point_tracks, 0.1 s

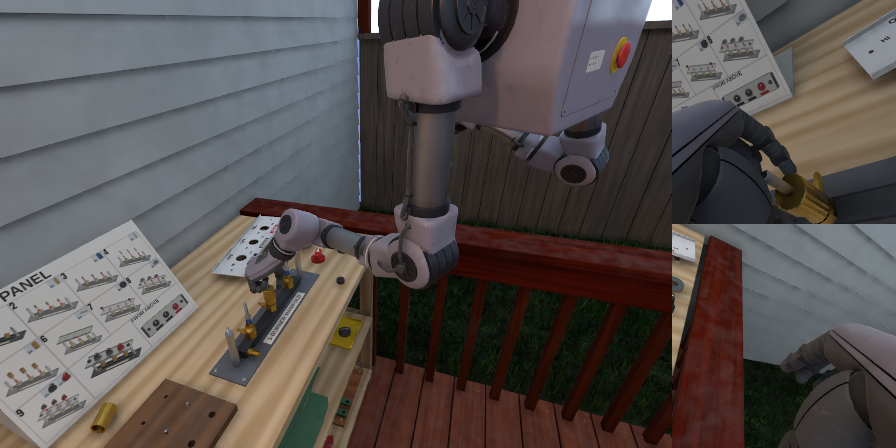R 330 -210 1158, 5 87 49, -64 -35 69, 96, tips 15 -12 123, 26 105 124, 5 106 125, -16 106 122, -40 102 103. L -178 172 906, 7 86 50, 100 -4 -6, 21, tips 15 -21 124, 23 -71 126, 5 -43 74, -11 -40 66, -27 -38 59. Base. Camera 686, -4 -87 -49
0: (437.9, 123.5, 1.100)
1: (449.4, 164.1, 1.118)
2: (420.3, 156.2, 1.198)
3: (0.015, -0.012, 0.123)
4: (0.026, 0.105, 0.124)
5: (0.005, 0.106, 0.125)
6: (-0.016, 0.106, 0.122)
7: (-0.040, 0.102, 0.103)
10: (258.5, 251.1, 0.846)
11: (274.4, 288.9, 0.904)
12: (258.9, 289.3, 0.907)
13: (0.015, -0.021, 0.124)
14: (0.023, -0.071, 0.126)
15: (0.005, -0.043, 0.074)
16: (-0.011, -0.040, 0.066)
17: (-0.027, -0.038, 0.059)
base: (0.000, 0.000, 0.000)

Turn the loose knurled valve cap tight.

0: (437.8, 123.4, 1.100)
1: (449.3, 164.0, 1.118)
2: (420.2, 156.1, 1.198)
10: (260.1, 250.3, 0.847)
11: (274.8, 285.8, 0.914)
12: (259.8, 291.4, 0.897)
16: (-0.012, -0.041, 0.065)
